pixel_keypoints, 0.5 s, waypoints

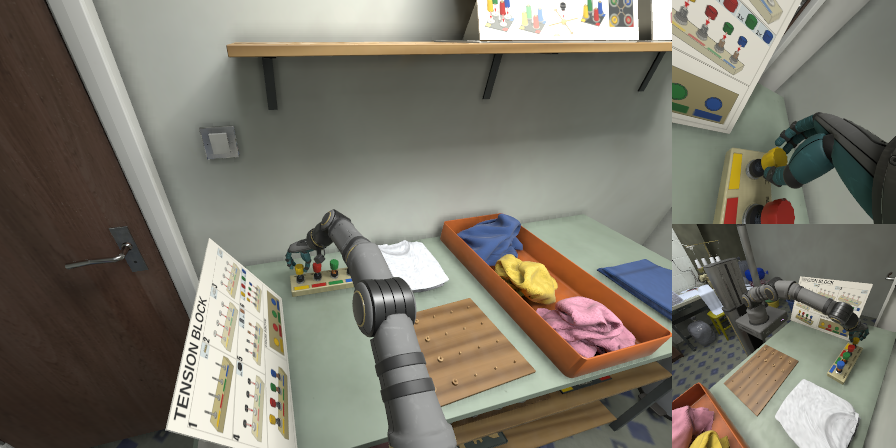R -114 131 861, -6 81 58, -92 -27 28, 30, tips 13 18 105, 20 61 106, 5 60 105. Base. Camera 1482, 0 -83 -56

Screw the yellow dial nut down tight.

R462516501468565502457559499t500505500i500493500m500496500 B500500500
